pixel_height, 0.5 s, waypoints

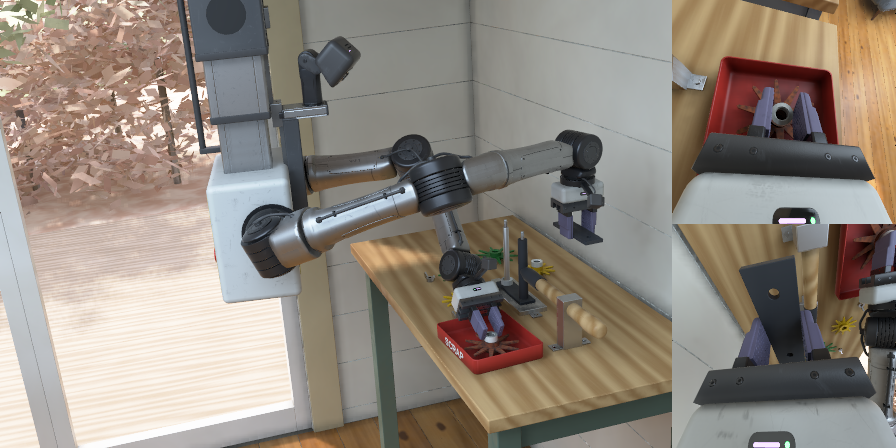R 448 635 1631, 0 100 0, -97 0 -25, 39. L 248 813 1561, 22 47 -86, -97 0 -25, 26. Base. Camera 868, -3 33 94, 100 10 0

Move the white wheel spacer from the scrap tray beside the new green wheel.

R576228234500500500490 L488318071500500500474 B500500500
